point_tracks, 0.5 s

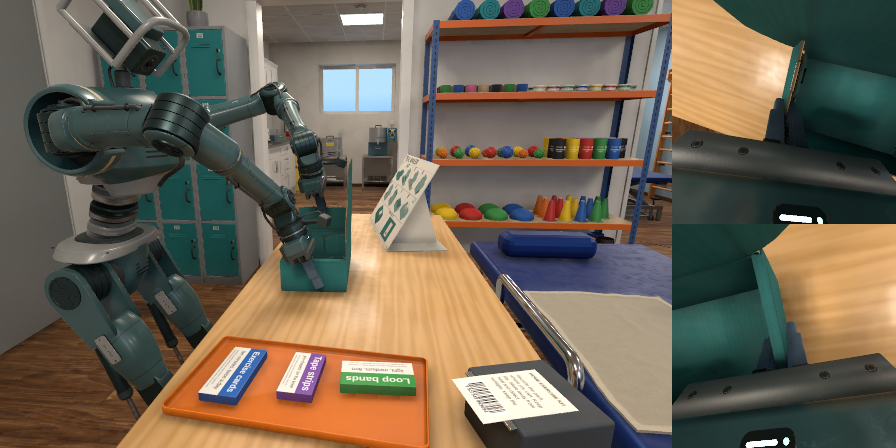R -42 136 924, 42 89 20, -8 25 -96, 9. L -35 -32 1125, 23 85 47, -8 49 -87, 2. Base. Camera 386, -1 -97 -25
0: (294.9, 235.8, 0.900)
1: (318.0, 278.3, 0.938)
2: (316.5, 283.1, 0.910)
10: (311.8, 173.5, 1.069)
11: (322.3, 213.5, 1.115)
12: (323.2, 209.9, 1.135)
base: (0.000, 0.000, 0.000)

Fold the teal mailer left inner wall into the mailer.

0: (295.3, 237.0, 0.900)
1: (317.9, 280.0, 0.935)
2: (316.5, 284.3, 0.911)
10: (310.3, 176.0, 1.043)
11: (320.9, 218.1, 1.086)
12: (322.9, 208.4, 1.128)
